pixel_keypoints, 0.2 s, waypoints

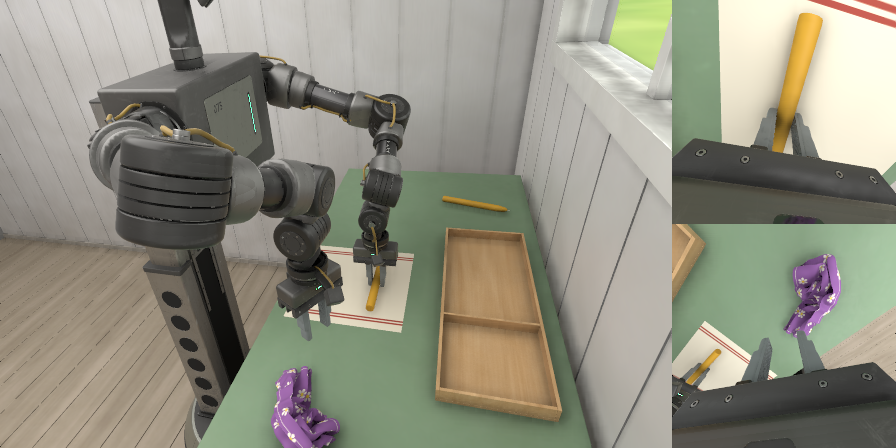R -37 187 757, 7 85 53, -71 42 -57, 36. L 110 155 1120, 8 85 53, -96 -7 25, 22. Base. Camera 746, -7 -85 -53

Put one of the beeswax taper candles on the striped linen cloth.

R472574500490638500468663500 L538530501529582502550585499
